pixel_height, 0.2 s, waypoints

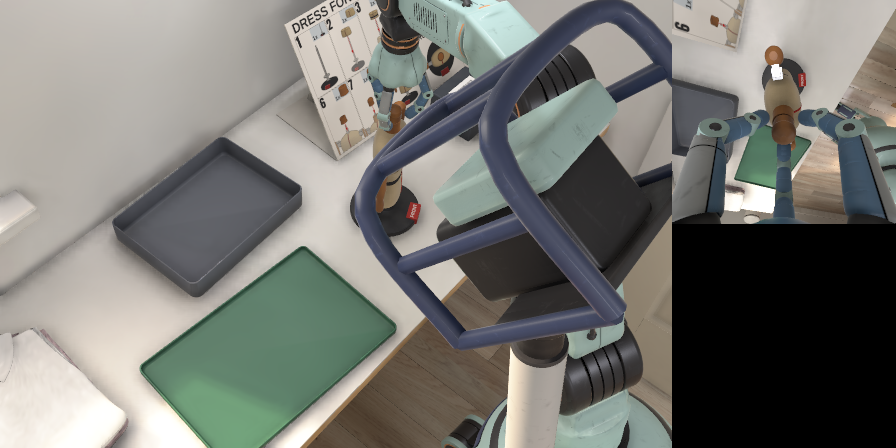R 112 953 1001, 1 100 0, 60 0 -80, 39, tips 0 -28 146, 24 14 146, -24 14 146. Base. Camera 1218, 1 78 62, 100 -1 0

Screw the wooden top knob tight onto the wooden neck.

R393111266500458500501t500500500i500500500m500500500 B500499500
